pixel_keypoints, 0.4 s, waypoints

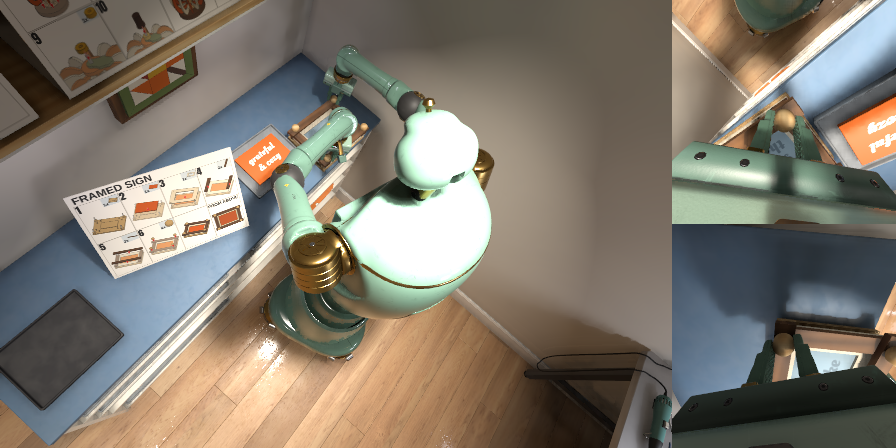R -9 -480 1462, -24 35 90, 90 43 7, 27. L -30 -239 1361, -24 35 90, -97 -11 -22, 27. Base. Camera 1986, 24 -35 -90

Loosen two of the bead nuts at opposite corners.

R505280500494313499499311501 L499372500487403498494395502 B500500500
